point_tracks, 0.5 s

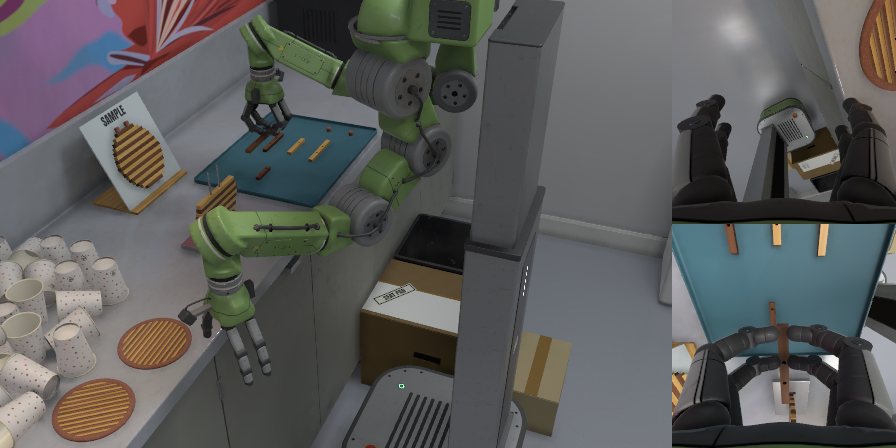R -171 -232 1799, 3 82 57, 92 20 -35, 6, tips 19 -12 130, 18 11 131, -18 11 131, -18 -12 131. L -180 226 1276, 3 83 56, -60 -44 67, 126, tips 18 74 147, 18 -74 147, -18 -74 147, -18 74 147. Base. Camera 940, -3 -83 -56
0: (263.1, 87.5, 1.731)
1: (262.9, 130.8, 1.804)
2: (272.1, 132.4, 1.794)
3: (0.019, -0.012, 0.130)
4: (0.018, 0.011, 0.131)
5: (-0.018, 0.011, 0.131)
6: (-0.018, -0.012, 0.131)
10: (227.0, 297.5, 1.209)
11: (215.1, 327.0, 1.325)
12: (256.0, 372.2, 1.227)
13: (0.018, 0.074, 0.147)
14: (0.018, -0.074, 0.147)
15: (-0.018, -0.074, 0.147)
16: (-0.018, 0.074, 0.147)
base: (0.000, 0.000, 0.000)

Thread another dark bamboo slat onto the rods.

0: (231.3, 85.1, 1.617)
1: (233.4, 131.7, 1.688)
2: (240.7, 133.0, 1.682)
3: (0.018, -0.001, 0.123)
4: (0.018, -0.006, 0.120)
5: (-0.018, -0.006, 0.120)
6: (-0.018, 0.007, 0.119)
10: (226.9, 297.7, 1.208)
11: (215.0, 327.2, 1.325)
12: (255.8, 372.5, 1.227)
